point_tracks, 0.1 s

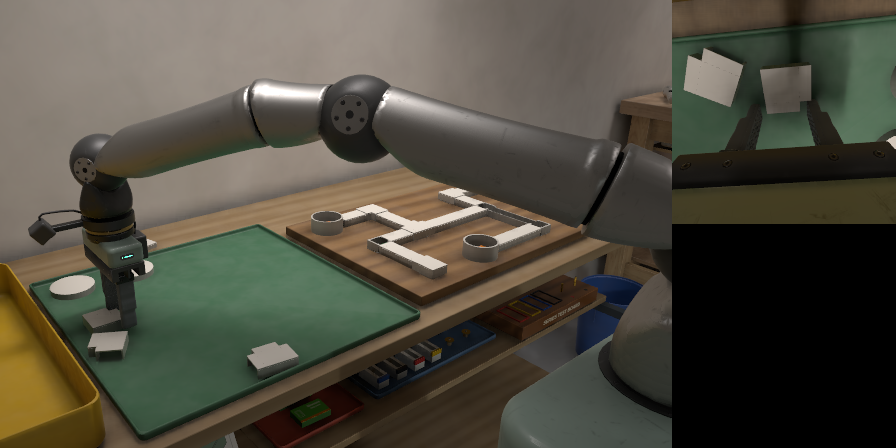R -314 126 910, -1 93 36, -62 -29 73, 49. Camera 477, 1 -93 -37
0: (109.6, 233.5, 0.867)
1: (129.0, 319.1, 0.885)
2: (111.3, 300.6, 0.935)

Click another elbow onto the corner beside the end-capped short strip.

0: (109.6, 233.6, 0.867)
1: (126.0, 316.1, 0.893)
2: (114.0, 303.5, 0.927)
